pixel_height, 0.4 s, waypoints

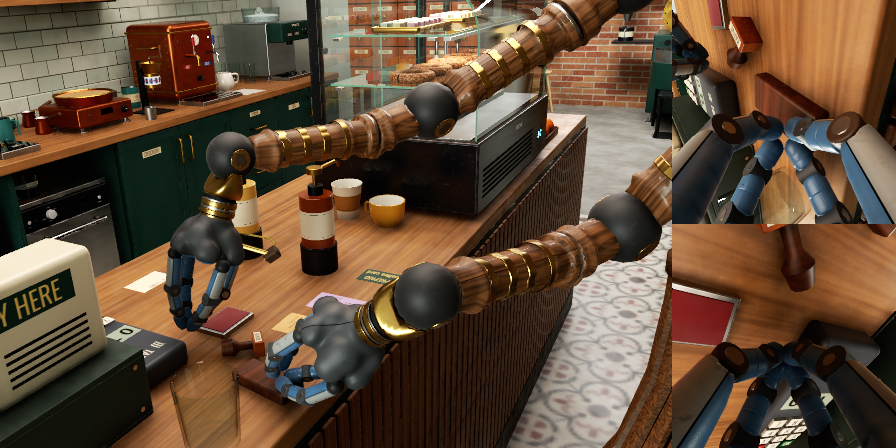R -272 520 963, -31 92 -25, -72 -39 -58, 3, tips 0 -12 180, 11 -1 181, 0 11 181, -11 -1 181. L -100 535 811, -69 61 39, 72 57 39, 10, tips 0 15 179, 15 0 179, 0 -15 179, -14 1 179. Camera 579, -2 35 94, 100 5 0

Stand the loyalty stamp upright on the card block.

R194315065497523493546t500478499i528500500m500529500r471500500 L285373039500500499508t500508504i500500500m500500500r492501504
